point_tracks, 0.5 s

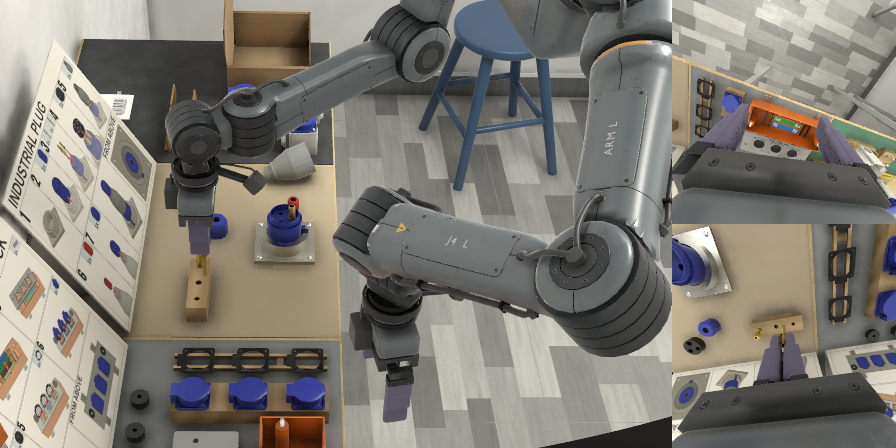R -205 28 1671, -4 75 66, 3 66 -75, 8. L 61 194 1378, -3 75 66, 21 66 -73, 94. Base. Camera 1271, 3 -75 -66
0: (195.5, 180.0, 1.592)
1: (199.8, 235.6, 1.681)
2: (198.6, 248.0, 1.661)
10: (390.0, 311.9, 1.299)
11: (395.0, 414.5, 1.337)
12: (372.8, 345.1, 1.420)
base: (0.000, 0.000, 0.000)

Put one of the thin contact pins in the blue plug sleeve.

0: (244.7, 133.0, 1.650)
1: (246.7, 190.6, 1.737)
2: (246.3, 198.8, 1.722)
10: (390.1, 311.8, 1.299)
11: (395.2, 414.4, 1.337)
12: (373.0, 345.0, 1.420)
